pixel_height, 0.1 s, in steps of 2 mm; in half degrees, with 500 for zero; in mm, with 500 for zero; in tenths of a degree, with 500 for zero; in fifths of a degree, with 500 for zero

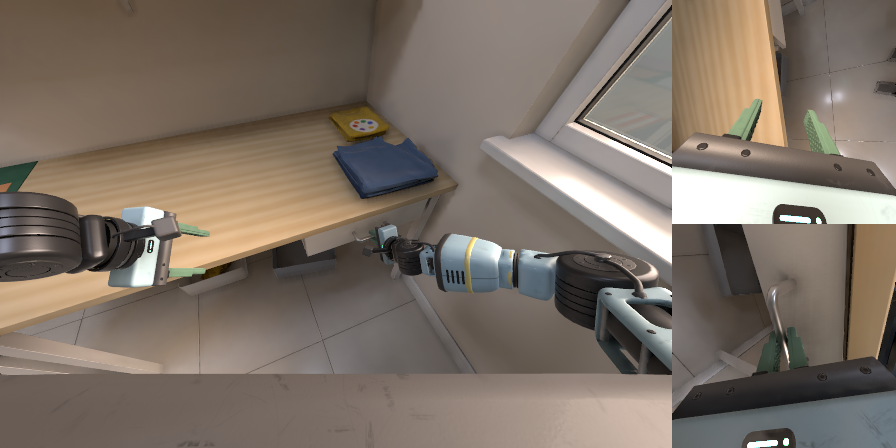R 126 617 442, -30 59 75, -22 -81 55, 12. L -260 364 223, 24 86 45, -1 46 -89, 60. Base. Head 0 52. Camera 1303, 0 78 62, 100 0 0

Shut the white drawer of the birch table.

R371231345501501501494 L198251469500500500500 B500500500
